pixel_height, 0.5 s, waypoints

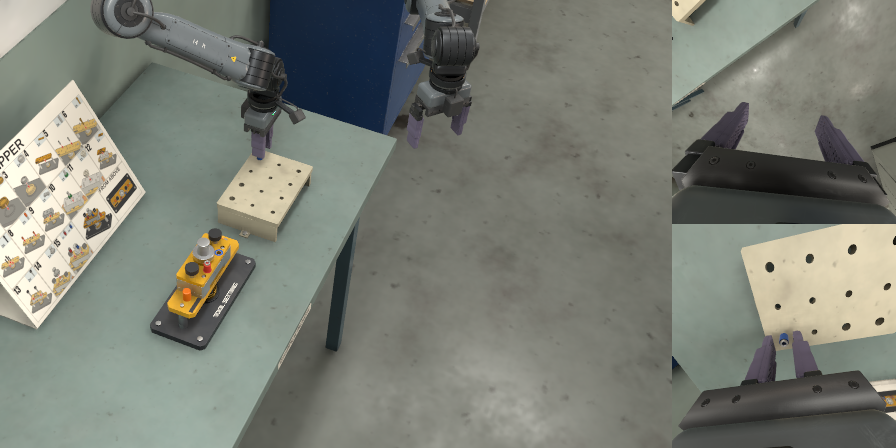R -51 1366 1555, 0 100 0, -35 0 -94, 26. L 298 1168 1405, 0 100 0, 88 0 47, 94. Base. Camera 1461, 6 72 70, 100 -8 0

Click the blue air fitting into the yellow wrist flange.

R261151081500500500474 L434132293 B500500500
